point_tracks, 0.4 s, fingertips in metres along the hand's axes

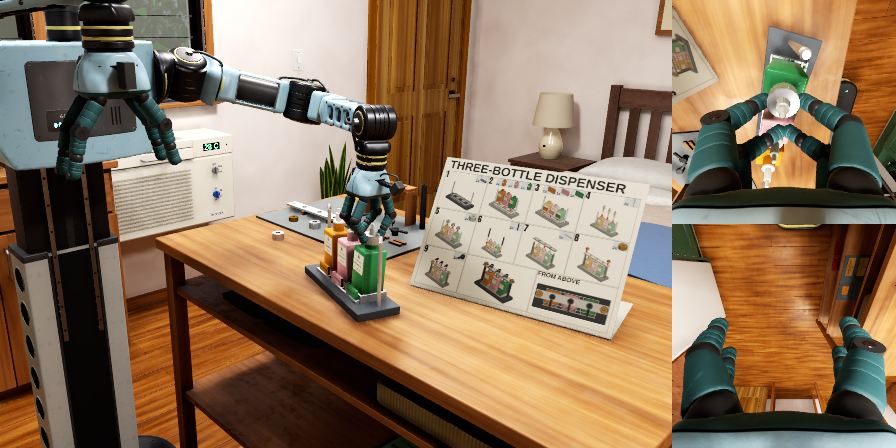R -276 -83 789, -1 95 31, 74 -20 64, 112, tips 19 -66 131, 19 66 131, -19 66 131, -19 -66 131. L 59 17 1235, -6 94 33, -80 15 -58, 25, tips 19 20 130, 19 -21 131, -19 -5 126, -19 6 126. Base. Camera 548, 1 -95 -31
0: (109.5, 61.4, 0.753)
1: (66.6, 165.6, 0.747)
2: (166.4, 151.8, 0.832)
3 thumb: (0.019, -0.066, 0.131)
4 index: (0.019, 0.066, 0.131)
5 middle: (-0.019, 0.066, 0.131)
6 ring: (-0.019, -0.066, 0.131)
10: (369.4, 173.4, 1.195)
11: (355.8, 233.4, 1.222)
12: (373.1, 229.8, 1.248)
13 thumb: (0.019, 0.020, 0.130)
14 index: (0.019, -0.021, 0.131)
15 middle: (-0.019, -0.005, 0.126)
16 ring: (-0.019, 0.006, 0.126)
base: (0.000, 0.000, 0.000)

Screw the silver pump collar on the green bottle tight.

0: (109.5, 61.5, 0.753)
1: (66.6, 165.6, 0.747)
2: (166.4, 152.0, 0.832)
10: (362.0, 173.3, 1.202)
11: (354.9, 233.2, 1.230)
12: (366.7, 230.4, 1.247)
13 thumb: (0.019, 0.000, 0.123)
14 index: (0.019, 0.009, 0.117)
15 middle: (-0.019, 0.008, 0.119)
16 ring: (-0.019, -0.007, 0.119)
